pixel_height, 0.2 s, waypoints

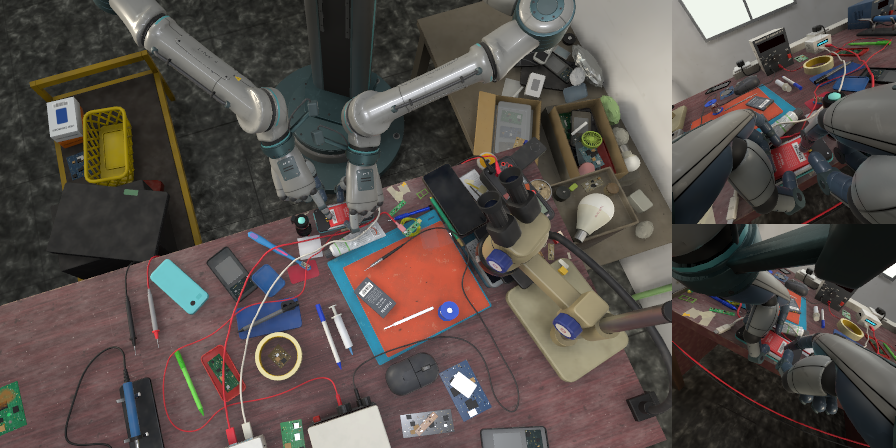R -63 998 377, 23 97 5, 28 -1 -96, 0, tips 32 78 94, 29 111 116, 5 29 74, -8 26 69, -19 28 64. L -5 1002 329, -30 95 -12, -26 5 97, 20, tips 17 -21 105, 17 -75 106, 6 -36 87, -8 -31 78, -18 -33 70. Camera 1011, -2 96 29, 100 2 0

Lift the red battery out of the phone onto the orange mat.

R314190012501501501500t500500500i500500500m500500500r500500500l501500500 L342212009499500500491t501494499i501508500m500500500r500500499l500500501
